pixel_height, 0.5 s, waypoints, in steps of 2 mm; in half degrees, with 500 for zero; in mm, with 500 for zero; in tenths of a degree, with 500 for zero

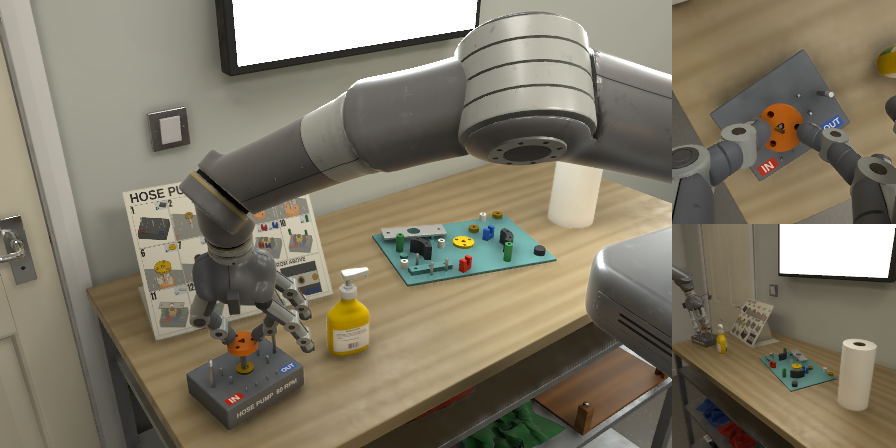R -147 586 784, -2 96 28, 99 0 10, 22, tips 0 -24 176, 30 95 176, 0 22 179, -30 95 176. Base. Camera 1535, -1 46 89, 100 1 0

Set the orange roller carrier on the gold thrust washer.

R243335470500500500485t500516493i500500500m500475489r500500500 B500500500
